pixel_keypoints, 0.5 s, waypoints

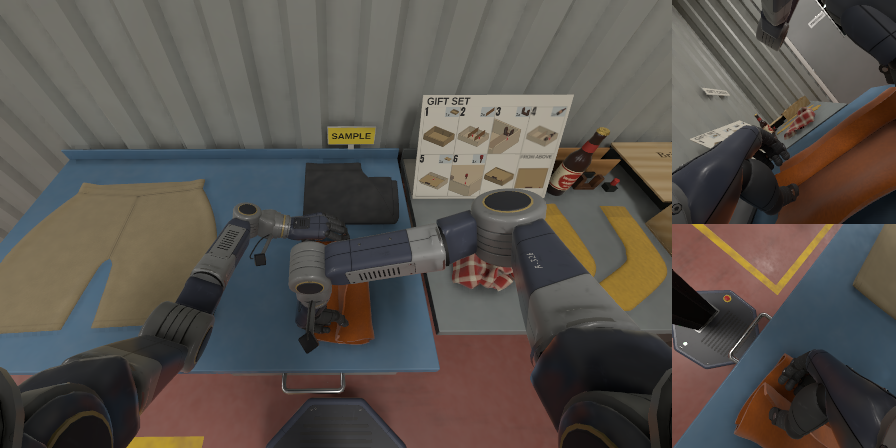R -4 223 639, 62 48 63, -79 36 50, 33, tips 15 22 124, 21 72 125, 4 70 125, -13 68 122, -28 70 110. L 1 61 762, 61 48 63, -79 36 50, 34, tips 15 -22 124, 21 -72 125, 4 -71 125, -12 -71 122, -28 -73 110. Base. Head 0 53. Camera 1508, 0 -60 -80

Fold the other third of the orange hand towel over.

R454622489504642487483650493t500499500i500500500m500503500r500505500l501505499 L465498490487536494506525488t500501500i500499500m500498500r500499500l501498500 E500500
